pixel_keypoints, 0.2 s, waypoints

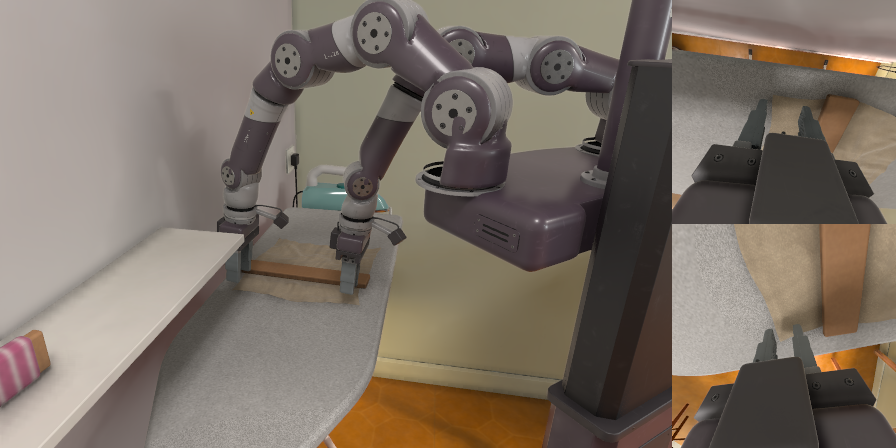R 27 123 993, -9 92 39, 26 -35 90, 26. L -212 101 1047, -10 91 39, 25 -36 90, 45. Base. Camera 1410, 0 -93 -37

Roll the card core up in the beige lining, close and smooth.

R517529517509613517515597516 L405513513408579503400594522 B500500499
